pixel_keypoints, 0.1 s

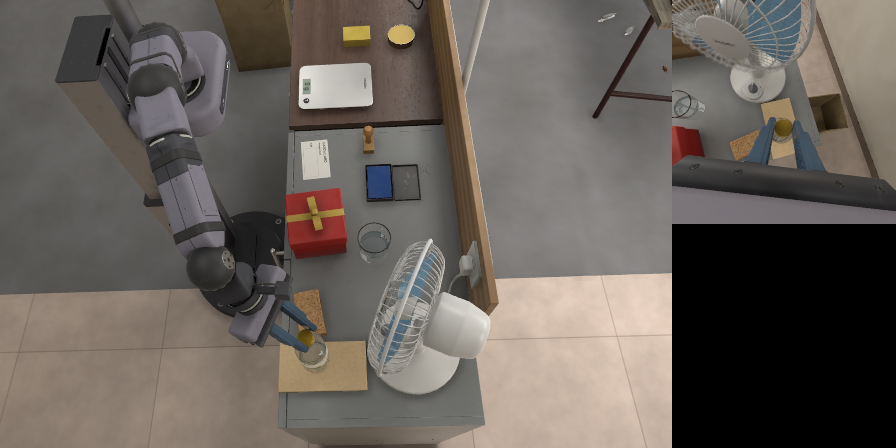R -59 212 936, 47 54 70, -36 84 -41, 30. Camera 1162, -6 -44 -89

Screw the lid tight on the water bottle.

R436623516471660506466674520
